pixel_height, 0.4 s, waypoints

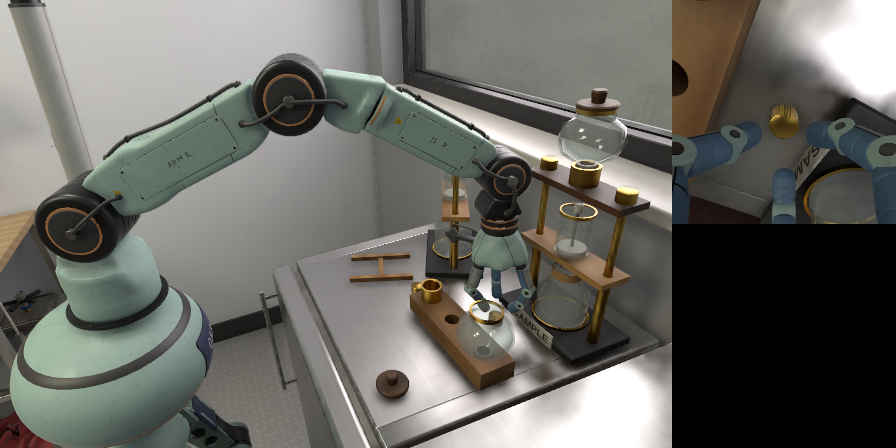R 241 536 626, 4 100 -5, 96 -3 29, 37, tips 0 -27 146, 23 13 146, -23 13 146. Base. Camera 589, -5 48 88, 99 11 0

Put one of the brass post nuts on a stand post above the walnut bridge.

R496308031500500499501t500500500i500500500m500500500 B500500500
